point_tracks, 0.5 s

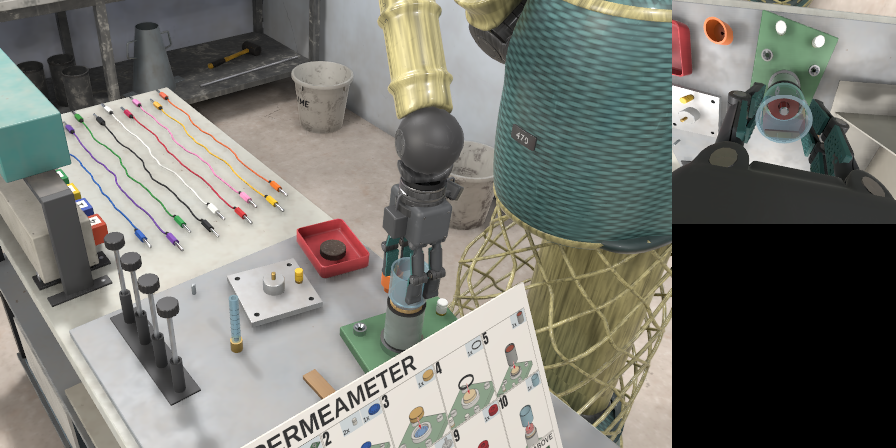R 111 78 1024, -4 81 59, 43 55 -72, 57. Base. Camera 840, 4 -81 -59
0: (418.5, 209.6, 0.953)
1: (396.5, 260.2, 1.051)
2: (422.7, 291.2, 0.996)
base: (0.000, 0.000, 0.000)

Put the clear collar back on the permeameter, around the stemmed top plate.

0: (417.2, 216.1, 0.960)
1: (395.8, 266.2, 1.057)
2: (421.2, 296.6, 1.003)
